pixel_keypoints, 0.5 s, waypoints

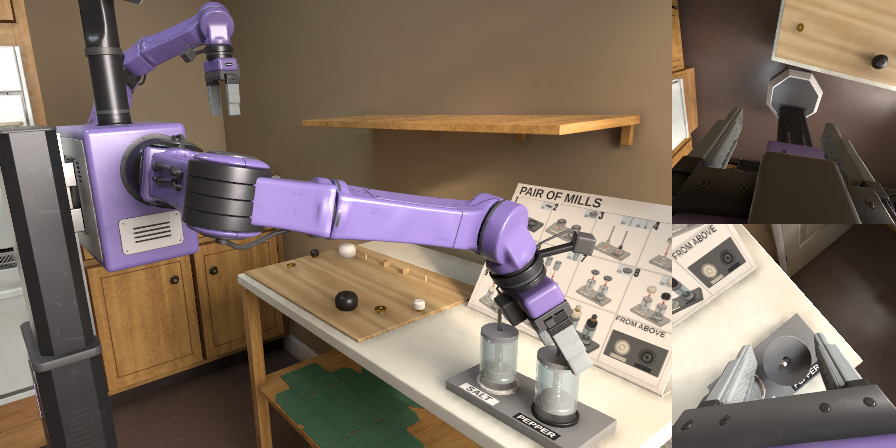R 316 172 697, 55 80 25, 8 25 -97, 68. L -280 -286 1266, 5 97 24, 60 17 -78, 94. Base. Camera 475, -5 -97 -24

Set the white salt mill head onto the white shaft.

R664513516689594519722633512 L384255500 B500500500
